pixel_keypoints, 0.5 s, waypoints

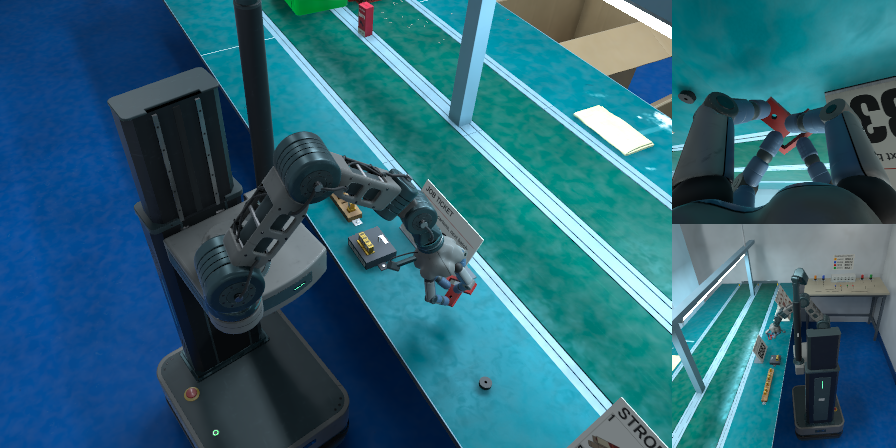R 267 145 1362, 41 65 64, 58 -73 37, 53, tips 0 -35 157, 14 0 149, 0 37 157, -15 0 149. Base. Camera 1935, 0 -69 -72

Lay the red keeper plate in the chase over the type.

R580537517602596511606564513t500514495i500500500m500477492r500500500 B500500500
